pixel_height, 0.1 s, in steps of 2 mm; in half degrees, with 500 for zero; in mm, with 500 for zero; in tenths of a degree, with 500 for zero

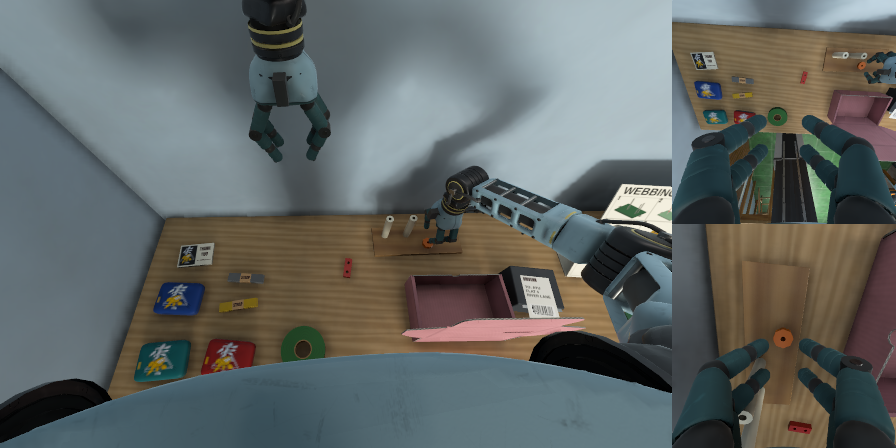R 291 702 373, 0 100 -1, 13 -1 -99, 30, tips 19 -23 131, 19 23 131, -19 23 131, -19 -24 131. L -65 308 317, 1 99 -12, 100 0 6, 36, tips 18 26 131, 19 -26 131, -19 -26 131, -19 26 131. Base. Camera 1604, 0 87 49, 100 0 0

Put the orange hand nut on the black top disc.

R433233443501500500501t500500500i500500500m500500500r500500501 L293145648500500500501t500500500i500500500m500499500r500501500 B500500500
